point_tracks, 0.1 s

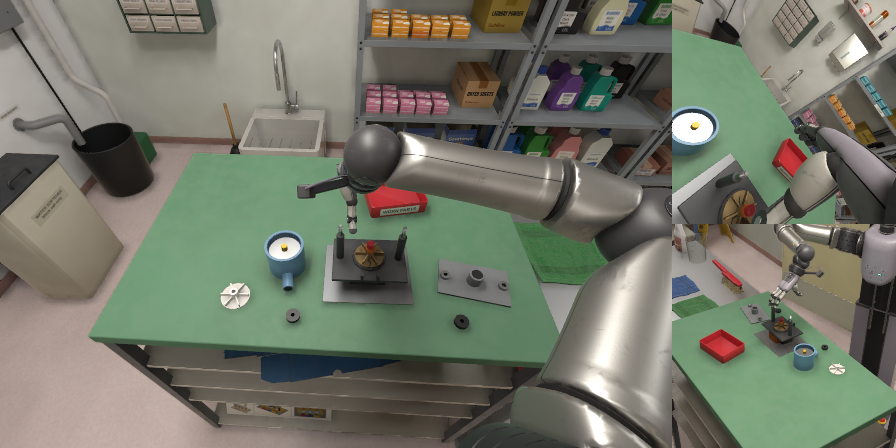R 21 -36 585, 0 66 75, -10 -74 66, 81, tips 13 -31 89, 18 111 90, 3 111 91, -10 111 88. Base. Head -22 48. Camera 619, 0 -67 -74
0: (349.1, 146.4, 0.495)
1: (350.4, 224.0, 0.551)
2: (343.3, 184.1, 0.618)
3: (0.013, -0.031, 0.089)
4: (0.018, 0.111, 0.090)
5: (0.003, 0.111, 0.091)
6: (-0.010, 0.111, 0.088)
base: (0.000, 0.000, 0.000)
head: (-0.385, 0.837)

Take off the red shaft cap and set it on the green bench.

0: (377.1, 164.6, 0.511)
1: (378.7, 237.9, 0.568)
2: (364.4, 198.1, 0.634)
3: (0.013, -0.032, 0.089)
5: (0.003, 0.110, 0.092)
